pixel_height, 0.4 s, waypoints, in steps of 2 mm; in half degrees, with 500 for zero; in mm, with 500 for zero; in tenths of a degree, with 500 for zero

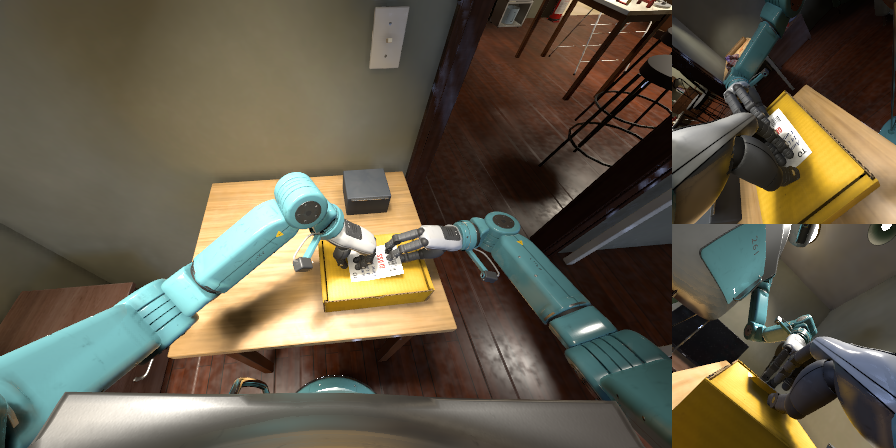R 128 493 265, -79 61 -8, -61 -79 -6, 15, tips 15 30 124, 21 60 125, 4 61 125. L 33 502 252, -9 100 -1, -99 -9 -11, 13, tips 15 -33 125, 21 -62 126, 4 -61 125. Base. Camera 1370, 0 81 58, 100 0 0

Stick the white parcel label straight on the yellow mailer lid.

R419250448500500500519t500490500i500513500m500513500 L362262432500501501502t500500500i500497502m500499501 B500500500
